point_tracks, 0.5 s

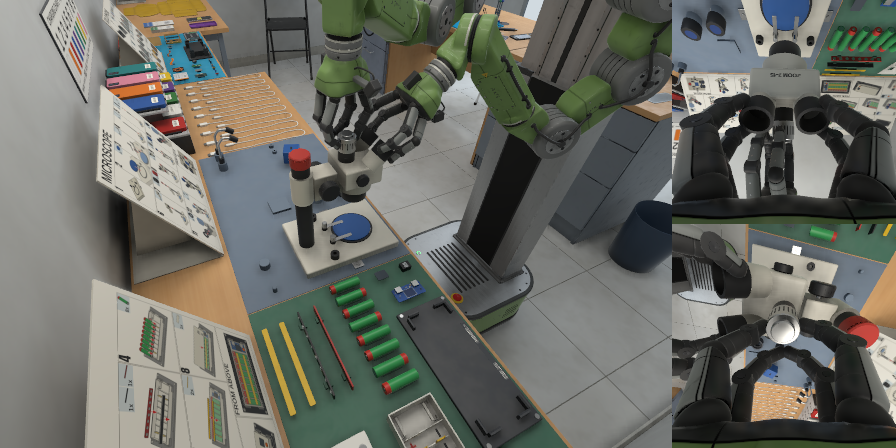R 9 -172 672, -2 68 73, -79 44 -43, 29, tips 18 -23 146, 18 22 146, -18 5 145, -18 -5 145. L 81 -167 697, -69 68 22, 42 63 -65, 75, tips 19 46 146, 18 -45 146, -18 -44 146, -18 45 146. Base. Camera 614, 0 -72 -70
0: (341.6, 70.9, 0.584)
1: (349.6, 129.2, 0.682)
2: (329.5, 137.6, 0.661)
3: (0.018, -0.023, 0.146)
4: (0.018, 0.022, 0.146)
5: (-0.018, 0.005, 0.145)
6: (-0.018, -0.005, 0.145)
10: (420.6, 93.1, 0.670)
11: (387.8, 151.2, 0.666)
12: (364.4, 128.5, 0.728)
13: (0.019, 0.046, 0.146)
14: (0.018, -0.045, 0.146)
15: (-0.018, -0.044, 0.146)
16: (-0.018, 0.045, 0.146)
base: (0.000, 0.000, 0.000)

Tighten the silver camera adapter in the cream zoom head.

0: (342.9, 70.8, 0.586)
1: (349.7, 131.0, 0.678)
2: (333.5, 134.9, 0.669)
3: (0.019, 0.002, 0.136)
4: (0.019, -0.013, 0.130)
5: (-0.018, -0.026, 0.124)
6: (-0.018, 0.026, 0.125)
10: (420.7, 93.0, 0.670)
11: (385.9, 149.2, 0.671)
12: (366.1, 130.0, 0.723)
13: (0.017, 0.021, 0.142)
14: (0.027, -0.006, 0.137)
15: (-0.009, -0.006, 0.136)
16: (-0.009, 0.006, 0.136)
